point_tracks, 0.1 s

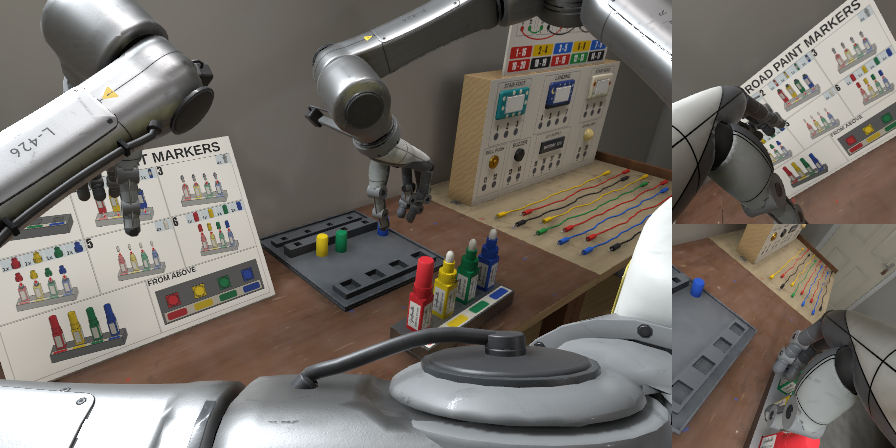R 93 -12 792, 0 90 44, 76 -29 59, 35, tips 14 25 134, 26 76 135, 7 77 135, -11 44 71. L -259 -23 609, -3 90 44, 61 36 -70, 104, tips 9 10 133, 25 -112 135, 7 -113 135, -11 -113 131. Base. Camera 530, 3 -90 -44
0: (398.9, 141.1, 0.739)
1: (382.0, 220.0, 0.776)
2: (406.1, 210.3, 0.808)
3: (0.014, 0.025, 0.134)
4: (0.026, 0.076, 0.135)
5: (0.007, 0.077, 0.135)
6: (-0.011, 0.044, 0.071)
10: (103.5, 104.6, 0.556)
11: (138.0, 222.6, 0.566)
12: (105.6, 187.9, 0.652)
13: (0.009, 0.010, 0.133)
14: (0.025, -0.112, 0.135)
15: (0.007, -0.113, 0.135)
16: (-0.011, -0.113, 0.131)
base: (0.000, 0.000, 0.000)

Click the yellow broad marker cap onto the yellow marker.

0: (378.7, 137.2, 0.785)
1: (365.1, 212.6, 0.820)
2: (384.5, 202.1, 0.858)
6: (-0.011, 0.043, 0.071)
10: (103.8, 104.9, 0.557)
11: (138.2, 222.9, 0.566)
12: (105.9, 188.1, 0.653)
